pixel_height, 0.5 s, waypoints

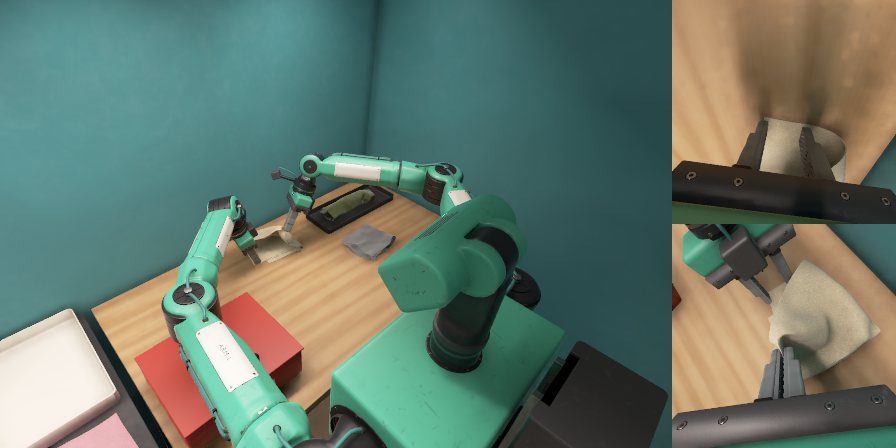R -123 746 953, -36 88 -30, -28 20 94, 2. L -226 825 906, 26 95 18, -55 -1 84, 36. Base. Camera 841, 2 61 79, 100 -3 0

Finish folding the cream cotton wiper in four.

R286226094500500500501 L253255015500500500491
